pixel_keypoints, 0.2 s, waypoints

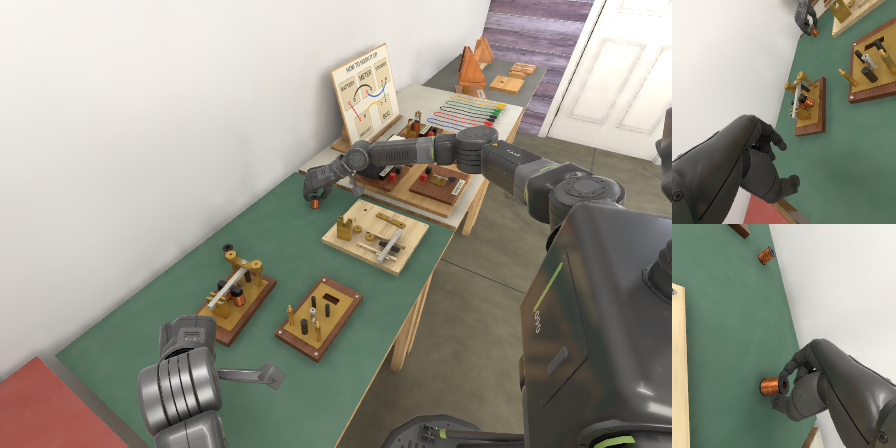R -68 -81 1115, -19 46 87, -97 6 -24, 11, tips 15 28 124, 15 64 125, 7 44 70, -10 40 62, -21 39 56. L -227 223 577, -33 65 69, 15 75 -64, 25, tips 15 -19 124, 15 -74 125, 6 -44 75, -10 -40 66, -21 -39 60. Base. Camera 713, 0 -75 -66

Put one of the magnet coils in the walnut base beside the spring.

R483436422480470429474470431t501514496i502487496m500500494r500500496l500501496 L367653499361724497363679502t500500500i500500500m500500499r500500500l499500500 B500499500
